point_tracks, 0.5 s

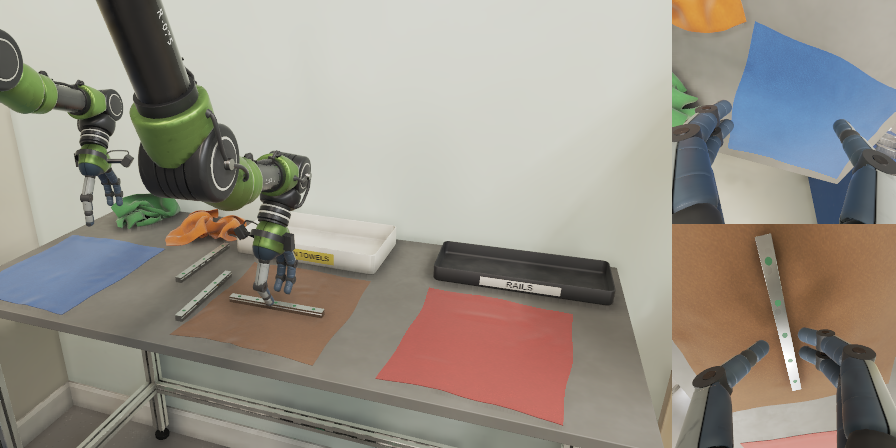R -117 132 1093, 2 90 44, 43 -40 81, 32, tips 0 -25 146, 12 24 147, -12 24 147. L -538 -35 1290, 0 93 37, -6 37 -93, 112, tips 0 65 146, 12 -64 147, -12 -64 147. Base. Camera 566, 0 -93 -37
0: (270.5, 236.0, 1.041)
1: (268.1, 297.4, 1.072)
2: (281.8, 284.1, 1.114)
3: (0.000, -0.025, 0.146)
4: (0.012, 0.024, 0.147)
5: (-0.012, 0.024, 0.147)
10: (93.2, 157.4, 1.245)
11: (88.3, 218.4, 1.228)
12: (113.8, 198.6, 1.351)
13: (0.000, 0.065, 0.146)
14: (0.012, -0.064, 0.147)
15: (-0.012, -0.064, 0.147)
base: (0.000, 0.000, 0.000)

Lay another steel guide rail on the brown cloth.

0: (268.3, 241.5, 0.988)
1: (262.6, 302.7, 1.032)
2: (286.2, 289.0, 1.065)
3: (0.000, -0.027, 0.146)
4: (0.012, 0.027, 0.147)
5: (-0.012, 0.026, 0.147)
10: (93.2, 168.7, 1.229)
11: (98.7, 229.1, 1.220)
12: (104.3, 211.1, 1.325)
13: (0.000, 0.057, 0.146)
14: (0.012, -0.057, 0.147)
15: (-0.012, -0.057, 0.147)
